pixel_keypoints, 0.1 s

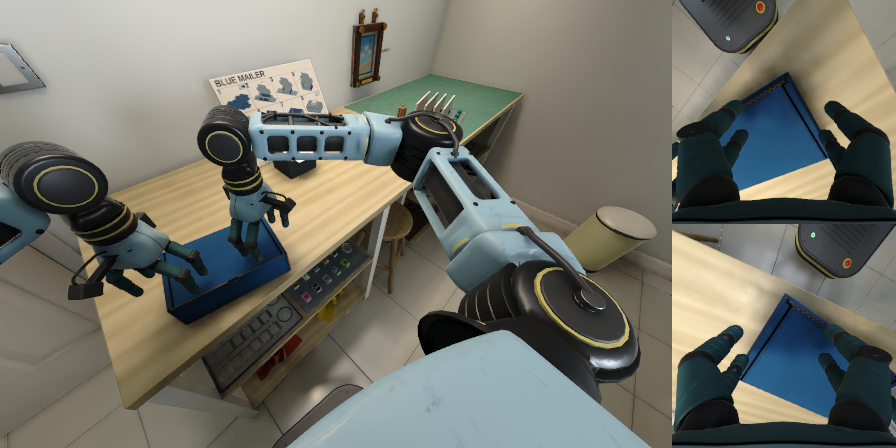R -152 26 482, 2 69 73, -38 68 -63, 84, tips 18 -50 131, 19 50 131, -19 49 132, -19 -50 131. L -301 102 405, 3 69 72, -100 4 0, 84, tips 19 50 131, 19 -50 131, -19 -50 131, -19 50 132. Base. Head -36 47. Camera 1275, 0 -68 -73

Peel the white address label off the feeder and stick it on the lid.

R415443482448490483410538484t500500501i500500500m500501500r500500500 L262525424293599435352578456t500499500i500500500m500500500r500500500 B500500500
